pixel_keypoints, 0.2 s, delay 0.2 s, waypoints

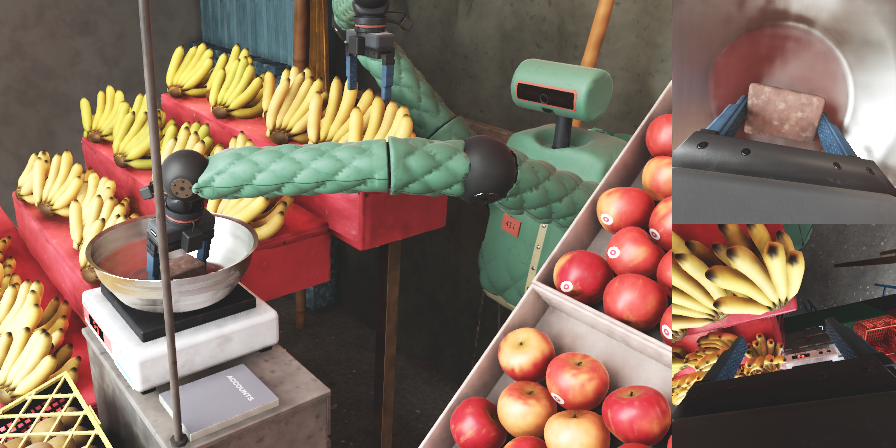R 70 -291 1513, -1 92 39, 58 32 -75, 110. L -292 87 1295, -19 81 56, 73 -26 63, 90. Camera 732, 1 -92 -39

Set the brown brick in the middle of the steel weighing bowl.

R533212500514290500550306500 L347502505364567503319592508
